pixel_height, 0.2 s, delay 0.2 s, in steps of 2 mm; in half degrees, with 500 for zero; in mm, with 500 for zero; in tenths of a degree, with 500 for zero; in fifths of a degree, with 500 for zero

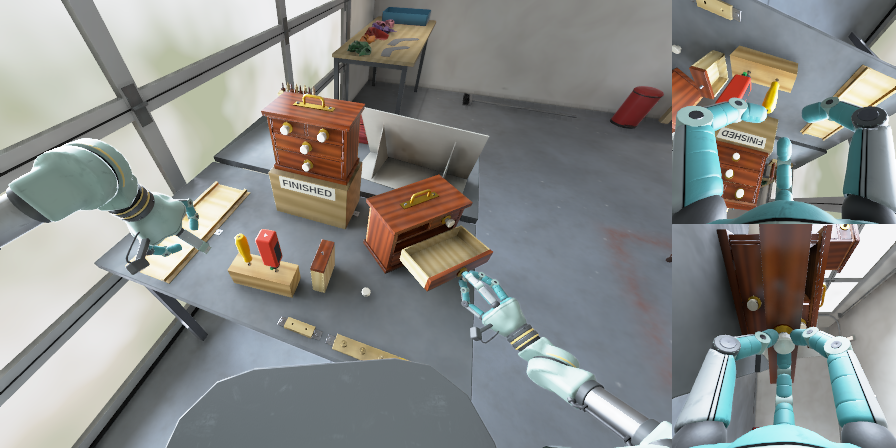R 342 610 373, -43 0 90, 45 -86 22, 17, tips 0 -16 145, 13 9 146, -15 9 146. L -301 443 361, 12 95 29, -85 25 -46, 43, tips 0 30 132, 26 -14 132, -25 -15 132. Base. Head -4 47. Camera 1509, 0 73 68, 100 0 0

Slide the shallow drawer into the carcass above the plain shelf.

R461275446509501500507t500526484i464480468m538481468 L192240533500500500499t500500500i500500500m500500500 B500500500 E500500
